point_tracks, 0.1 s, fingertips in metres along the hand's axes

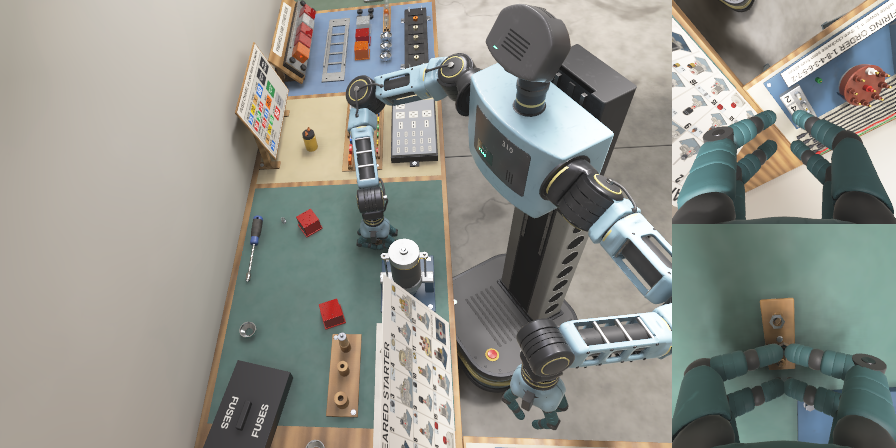R 128 64 1609, 16 58 80, 98 0 -20, 0, tips 19 -8 109, 19 8 109, -19 6 108, -19 -6 108. L 361 342 979, 18 69 70, 77 35 -53, 15, tips 19 16 131, 19 -16 131, -19 -15 131, -19 15 131. Base. Camera 2124, -16 -58 -80
0: (373.3, 220.9, 1.514)
1: (373.9, 244.3, 1.611)
2: (380.7, 244.3, 1.607)
3 thumb: (0.019, -0.008, 0.109)
4 index: (0.019, 0.008, 0.109)
5 middle: (-0.019, 0.006, 0.108)
6 ring: (-0.019, -0.006, 0.108)
10: (537.9, 377.9, 0.895)
11: (541.5, 414.6, 0.970)
12: (522.9, 404.4, 0.989)
13 thumb: (0.019, 0.016, 0.131)
14 index: (0.019, -0.016, 0.131)
15 middle: (-0.019, -0.015, 0.131)
16 ring: (-0.019, 0.015, 0.131)
base: (0.000, 0.000, 0.000)

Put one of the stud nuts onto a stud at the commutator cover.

0: (373.1, 220.9, 1.512)
1: (373.8, 244.2, 1.609)
2: (380.4, 244.3, 1.605)
3 thumb: (0.019, -0.006, 0.107)
4 index: (0.019, 0.004, 0.106)
5 middle: (-0.019, 0.004, 0.107)
6 ring: (-0.019, -0.004, 0.106)
10: (538.0, 377.9, 0.895)
11: (541.5, 414.6, 0.970)
12: (523.0, 404.5, 0.988)
16 ring: (-0.019, 0.016, 0.131)
